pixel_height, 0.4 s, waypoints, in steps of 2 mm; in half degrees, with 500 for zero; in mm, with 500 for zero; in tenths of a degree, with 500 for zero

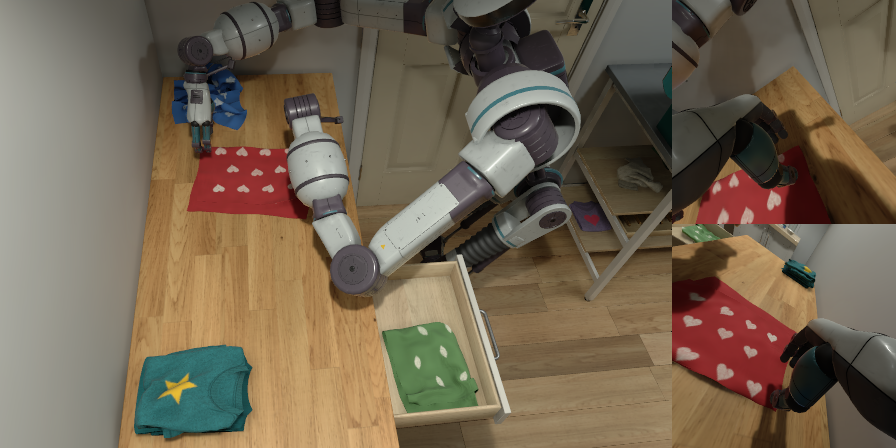R -324 1142 1194, 0 100 0, -1 0 -100, 56, tips 21 20 153, 30 96 154, 6 96 154. L -31 1142 1200, 0 100 2, 13 2 -99, 56, tips 21 -20 153, 30 -96 155, 6 -96 154. Base. Camera 2019, 4 79 61, 100 -5 0

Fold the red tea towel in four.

R214132445500534500501t500500500i500500500m500500500 L306149443507490501501t500500500i500500500m500500500 B500500501
